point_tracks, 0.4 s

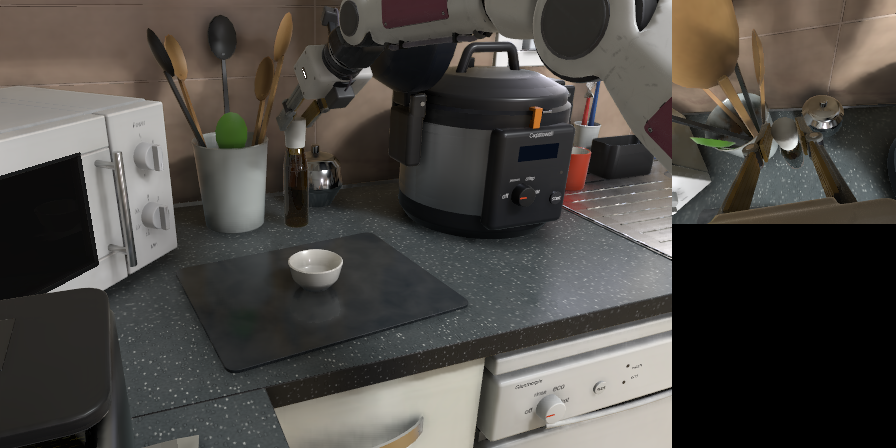R -68 -184 974, -42 32 85, 85 -19 49, 37. Camera 405, 1 -92 -38
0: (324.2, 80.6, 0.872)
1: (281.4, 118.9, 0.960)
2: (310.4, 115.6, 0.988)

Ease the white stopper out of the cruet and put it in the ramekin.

0: (324.2, 75.0, 0.869)
1: (290.9, 112.9, 0.966)
2: (301.1, 111.8, 0.976)
